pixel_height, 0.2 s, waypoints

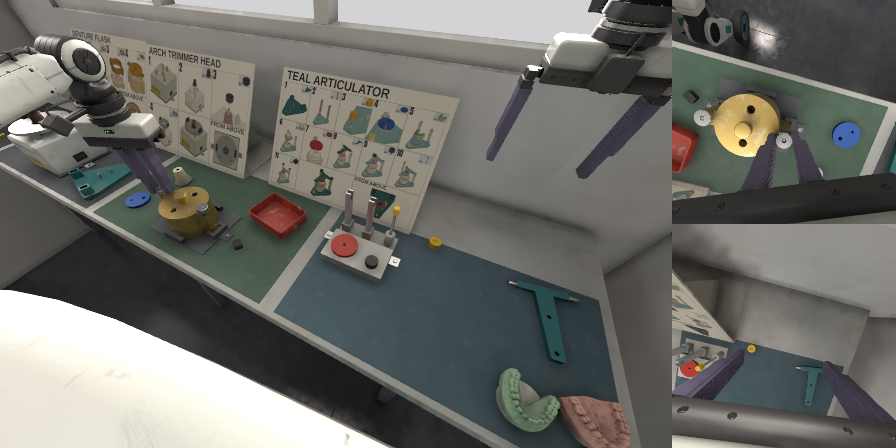R 339 244 359, 0 100 0, 93 0 -36, 128. L -409 379 449, 0 100 0, -100 0 6, 25. Base. Camera 470, 0 75 66, 100 0 0

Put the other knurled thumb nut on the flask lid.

R536159227 L160186091499501500510 B500500500
